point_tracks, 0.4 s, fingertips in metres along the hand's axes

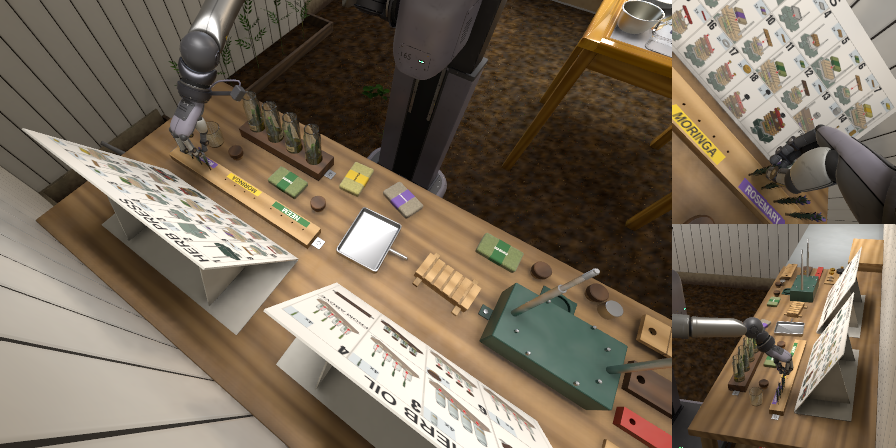R -305 -168 734, 0 49 87, -58 71 -40, 2, tips 14 31 105, 20 46 105, 6 46 106, -8 34 53. Base. Camera 652, 0 -49 -87
0: (177.3, 106.3, 0.629)
1: (203.5, 145.8, 0.738)
2: (196.2, 151.9, 0.729)
3 thumb: (0.014, 0.031, 0.105)
4 index: (0.020, 0.046, 0.105)
5 middle: (0.006, 0.046, 0.106)
6 ring: (-0.008, 0.034, 0.053)
base: (0.000, 0.000, 0.000)

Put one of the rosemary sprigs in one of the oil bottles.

0: (165.9, 67.5, 0.558)
1: (196.3, 117.9, 0.667)
2: (188.9, 123.7, 0.659)
3 thumb: (0.013, 0.036, 0.104)
4 index: (0.020, 0.045, 0.105)
5 middle: (0.006, 0.042, 0.104)
6 ring: (-0.008, 0.035, 0.051)
